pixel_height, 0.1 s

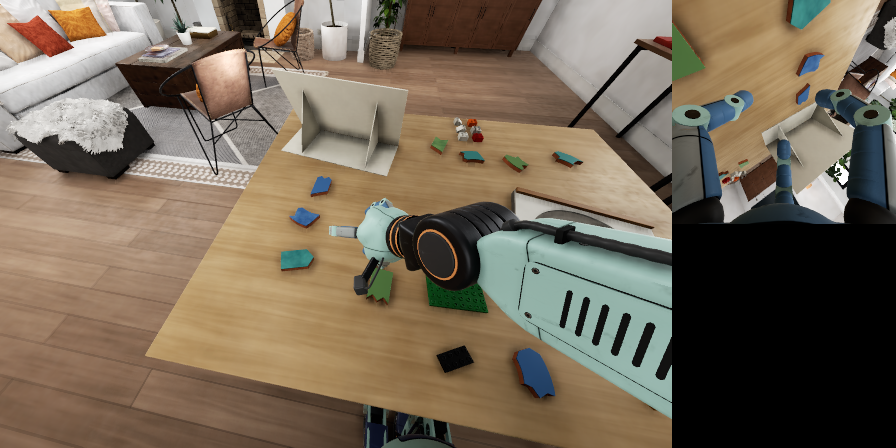R 47 373 266, -32 74 59, -43 -67 61, 76, tips 0 -45 146, 40 23 147, -40 23 147. Base. Head 11 53. Camera 524, 0 80 61, 100 0 0

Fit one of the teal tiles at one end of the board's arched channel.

R358230151500500500499t500500500i499501499m500501499 B505525504
